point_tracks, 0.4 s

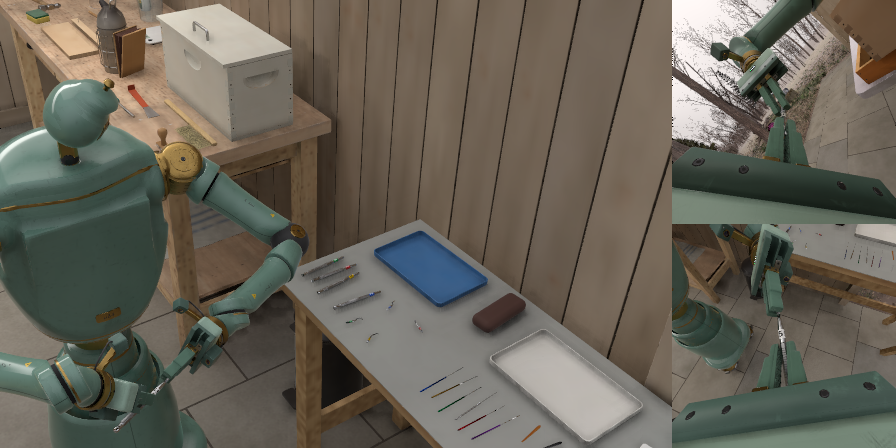R -346 313 1382, 38 30 87, 90 11 -43, 9. L -314 283 1450, -43 43 -79, -42 68 60, 4. Camera 1291, 2 -82 -57
0: (99.3, 389.3, 1.278)
1: (136.4, 395.2, 1.389)
2: (149.2, 398.6, 1.376)
10: (204.6, 337.8, 1.545)
11: (166.7, 376.3, 1.457)
12: (170.4, 369.2, 1.443)

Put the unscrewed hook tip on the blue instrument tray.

0: (99.3, 389.1, 1.277)
1: (138.4, 395.5, 1.386)
2: (147.2, 397.7, 1.378)
10: (205.9, 336.9, 1.543)
11: (166.1, 372.4, 1.454)
12: (173.3, 371.2, 1.442)
